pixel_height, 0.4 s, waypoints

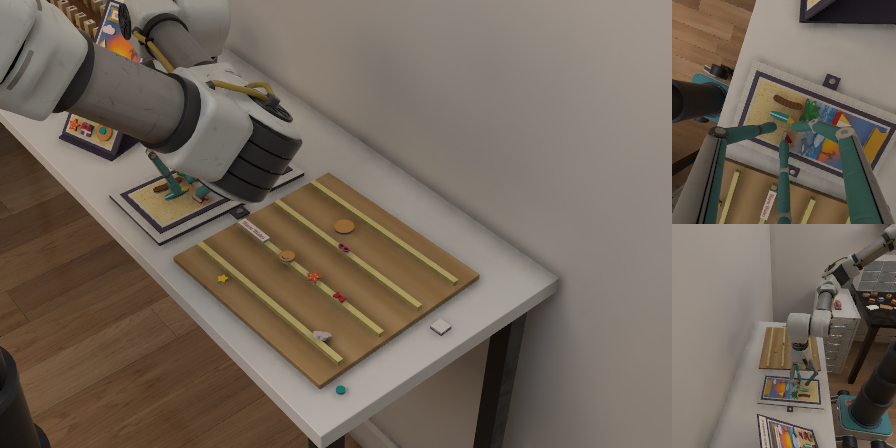R -223 889 1140, -14 99 0, 85 12 51, 26, tips 0 -19 200, 17 10 199, -16 10 200. Base. Camera 925, 0 65 76, 100 0 0

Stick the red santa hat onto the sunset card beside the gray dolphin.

R188187029500500502501t500500500i500500500m500500500 B500500500
